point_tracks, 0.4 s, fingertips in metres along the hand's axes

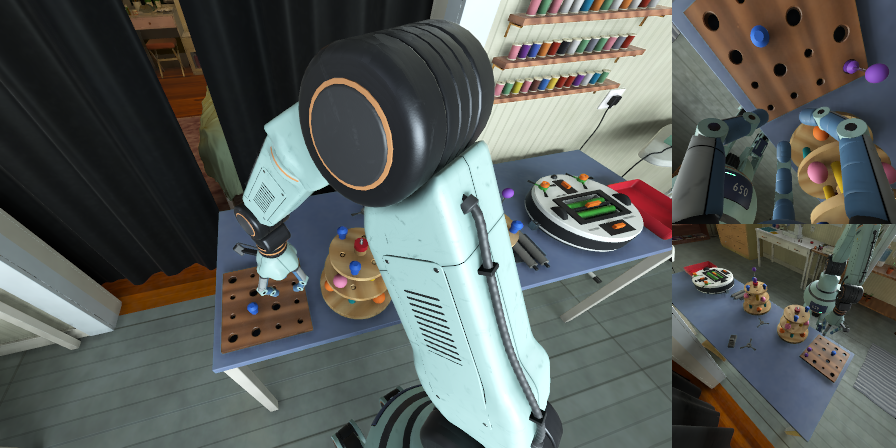R -128 149 671, 2 67 74, 70 -54 47, 41, tips 0 -28 147, 25 14 147, -25 14 147. Base. Camera 745, 0 -67 -74
0: (274.9, 254.8, 0.583)
1: (273.8, 291.0, 0.657)
2: (293.3, 275.3, 0.686)
3 thumb: (0.000, -0.028, 0.147)
4 index: (0.025, 0.014, 0.147)
5 middle: (-0.025, 0.014, 0.147)
base: (0.000, 0.000, 0.000)

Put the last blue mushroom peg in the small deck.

0: (244.8, 272.8, 0.621)
1: (246.1, 305.1, 0.695)
2: (265.7, 289.8, 0.724)
